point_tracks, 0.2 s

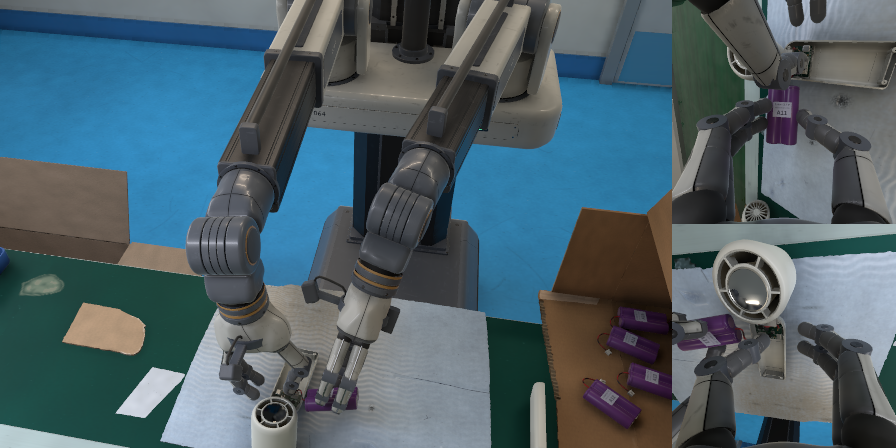R -86 214 805, 14 78 61, -97 0 23, 30, tips 0 -24 145, 12 23 147, -12 23 147. L -2 214 779, -32 92 23, 14 -19 97, 28, tips 0 22 145, 12 -21 146, -12 -25 146. Camera 1503, -1 -73 -68
0: (249.7, 322.4, 0.732)
1: (288.4, 384.7, 0.799)
2: (252.8, 382.5, 0.810)
3: (0.000, -0.024, 0.145)
4: (0.012, 0.023, 0.147)
5: (-0.012, 0.023, 0.147)
10: (364.2, 306.4, 0.752)
11: (335.6, 380.6, 0.802)
12: (330.4, 397.6, 0.756)
13: (0.000, 0.022, 0.145)
14: (0.012, -0.021, 0.146)
15: (-0.012, -0.025, 0.146)

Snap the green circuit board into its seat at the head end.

0: (250.2, 324.3, 0.734)
1: (288.5, 386.0, 0.802)
2: (252.7, 383.7, 0.813)
10: (364.1, 306.3, 0.752)
11: (334.7, 383.1, 0.795)
12: (331.1, 394.8, 0.763)
13: (0.000, 0.010, 0.141)
14: (0.012, -0.016, 0.145)
15: (-0.012, -0.011, 0.141)
